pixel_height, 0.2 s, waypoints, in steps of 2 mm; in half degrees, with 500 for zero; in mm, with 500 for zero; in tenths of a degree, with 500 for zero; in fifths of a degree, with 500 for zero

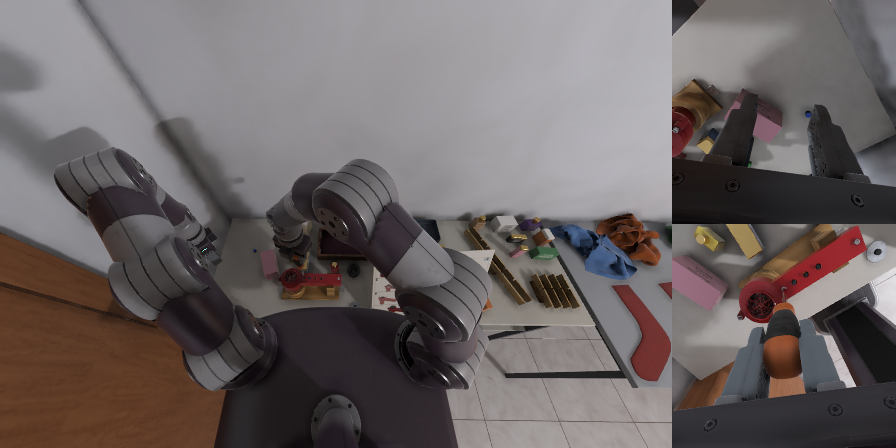R -118 651 314, 0 100 1, 92 0 -40, 29. L -420 712 348, 1 100 -1, -68 1 74, 46. Base. Head 0 56. Camera 1729, 0 83 56, 100 0 0

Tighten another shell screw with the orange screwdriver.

R297256536500509500489 L212254509
